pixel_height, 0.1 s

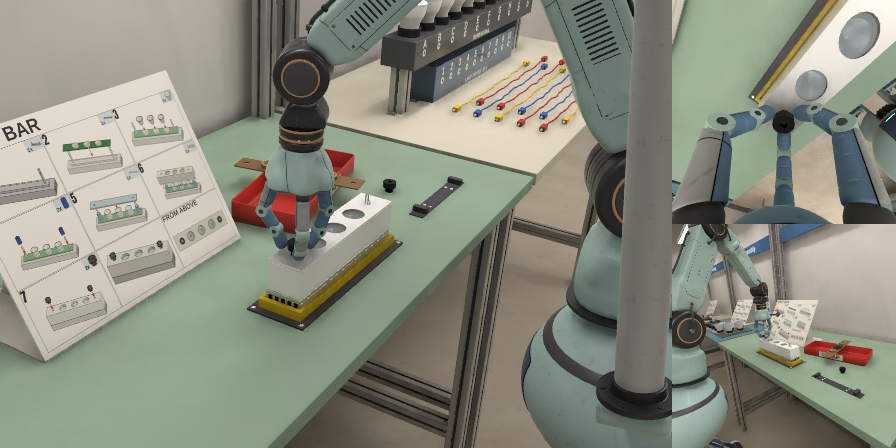R -27 544 1020, -1 100 0, 93 1 -36, 28, tips 0 -22 146, 19 11 147, -19 11 147. Base. Camera 647, 2 45 89, 100 -5 0

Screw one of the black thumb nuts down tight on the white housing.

R296242103500510500478t500506500i493497500m506496500 B500500500
